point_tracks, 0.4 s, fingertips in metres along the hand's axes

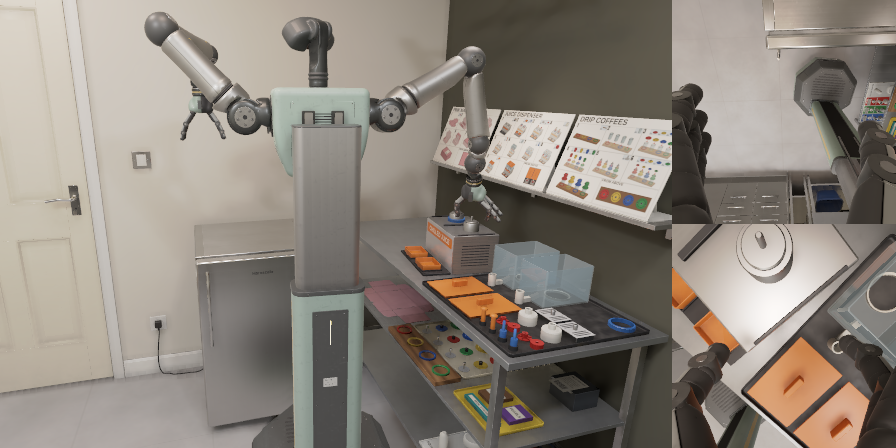R 541 -33 1858, 12 82 56, 90 15 -42, 96, tips 0 -58 145, 23 102 129, 0 56 147, -23 103 128. L -510 -340 1800, 0 96 27, 98 -5 18, 126, tips 0 76 145, 23 -74 147, 0 -74 147, -23 -74 147. Base. Camera 728, 1 -96 -27
0: (472.6, 188.6, 1.790)
1: (456.7, 212.5, 1.882)
2: (486.4, 216.7, 1.834)
3 thumb: (0.000, -0.058, 0.145)
4 index: (0.023, 0.102, 0.129)
5 middle: (0.000, 0.056, 0.147)
6 ring: (-0.023, 0.103, 0.128)
10: (199.8, 102.3, 1.768)
11: (221.7, 134.3, 1.813)
12: (182.4, 134.8, 1.787)
13 thumb: (0.000, 0.076, 0.145)
14 index: (0.023, -0.074, 0.147)
15 middle: (0.000, -0.074, 0.147)
16 ring: (-0.023, -0.074, 0.147)
base: (0.000, 0.000, 0.000)

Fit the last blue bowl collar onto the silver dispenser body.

0: (474.7, 189.6, 1.787)
1: (458.3, 213.2, 1.880)
2: (488.1, 217.8, 1.832)
4 index: (0.023, 0.103, 0.130)
5 middle: (0.000, 0.055, 0.147)
10: (201.7, 101.3, 1.763)
11: (223.4, 133.5, 1.809)
12: (184.0, 133.8, 1.783)
base: (-0.089, -0.059, -0.198)
